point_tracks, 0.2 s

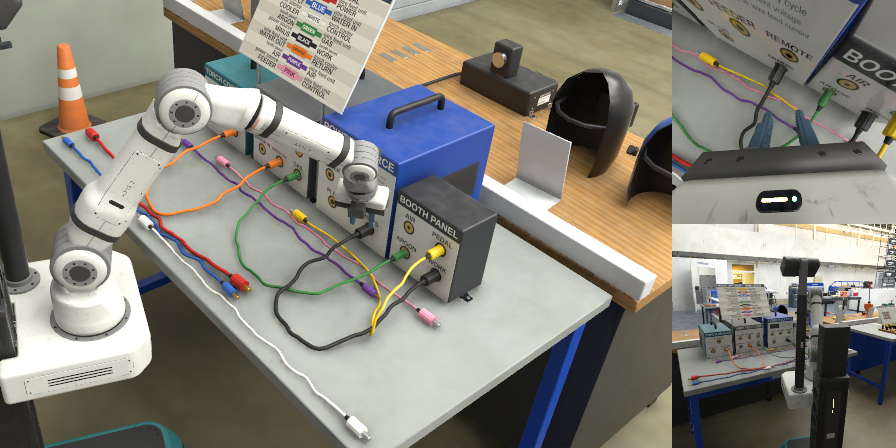R 60 -9 1730, 5 52 85, 96 20 -18, 32. Base. Camera 1162, 7 -81 -59
0: (360.5, 189.6, 1.628)
1: (350.3, 216.9, 1.735)
2: (372.8, 221.6, 1.725)
base: (0.000, 0.000, 0.000)

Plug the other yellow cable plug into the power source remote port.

0: (347.1, 184.3, 1.662)
1: (333.8, 211.7, 1.767)
2: (356.4, 214.2, 1.765)
